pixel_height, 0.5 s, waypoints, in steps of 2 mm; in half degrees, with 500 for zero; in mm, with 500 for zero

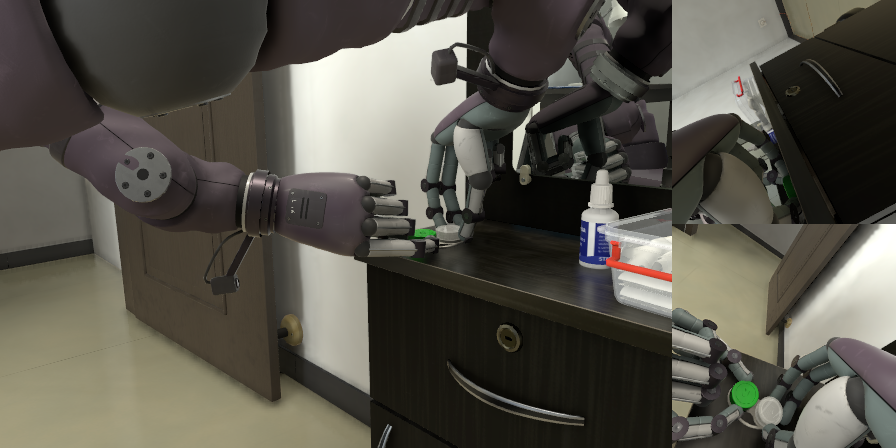R 127 149 642, -2 100 2, -33 -3 94, 14, tips 16 29 139, 24 66 142, 5 49 139, -9 37 58, -23 36 52. L 74 154 635, 79 21 57, -59 0 81, 6, tips 14 -32 137, 18 -68 138, 7 -38 65, -9 -36 58, -23 -36 52. Camera 789, -1 21 98, 100 4 0

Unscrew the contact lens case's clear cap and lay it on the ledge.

R453225320498493500528t500488500i500510499m501520501r500498506l501498505 L414234318499515500506t500503501i498496502m500503511r500504510l501503509
